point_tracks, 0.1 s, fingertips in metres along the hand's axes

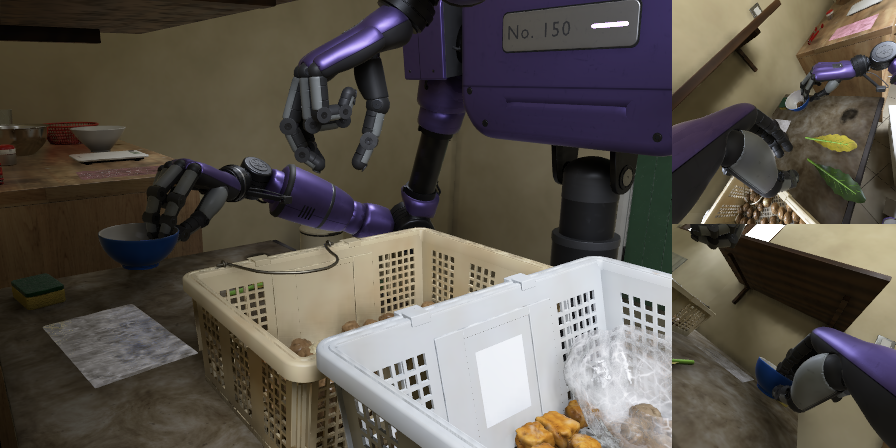R -350 19 1160, -39 76 -52, -30 -64 -71, 4, tips 26 66 217, 41 95 219, 11 98 219, -17 75 98, -39 73 88. L 4 -114 947, 0 97 25, 100 0 1, 44, tips 26 -47 218, 41 -117 220, 11 -117 219, -17 -70 115, -37 -69 104. Camera 395, 0 -97 -25
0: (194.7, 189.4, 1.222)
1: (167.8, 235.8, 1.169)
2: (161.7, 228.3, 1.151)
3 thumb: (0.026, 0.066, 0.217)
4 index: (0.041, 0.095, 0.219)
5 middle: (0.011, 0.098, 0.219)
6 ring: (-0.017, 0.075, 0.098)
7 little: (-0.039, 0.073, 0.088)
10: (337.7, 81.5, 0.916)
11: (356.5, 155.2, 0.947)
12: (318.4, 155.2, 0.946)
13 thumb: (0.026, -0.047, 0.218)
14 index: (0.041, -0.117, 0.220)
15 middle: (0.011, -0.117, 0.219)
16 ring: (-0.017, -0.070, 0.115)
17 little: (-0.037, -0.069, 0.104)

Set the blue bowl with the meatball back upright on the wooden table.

0: (193.1, 198.9, 1.230)
1: (164.6, 244.4, 1.175)
2: (159.6, 238.5, 1.161)
3 thumb: (0.029, 0.088, 0.210)
4 index: (0.040, 0.087, 0.216)
5 middle: (0.010, 0.088, 0.214)
6 ring: (-0.018, 0.075, 0.098)
7 little: (-0.038, 0.072, 0.089)
10: (337.7, 81.6, 0.917)
11: (356.7, 155.3, 0.947)
12: (318.5, 155.4, 0.946)
14 index: (0.042, -0.117, 0.219)
16 ring: (-0.018, -0.070, 0.115)
17 little: (-0.037, -0.069, 0.103)
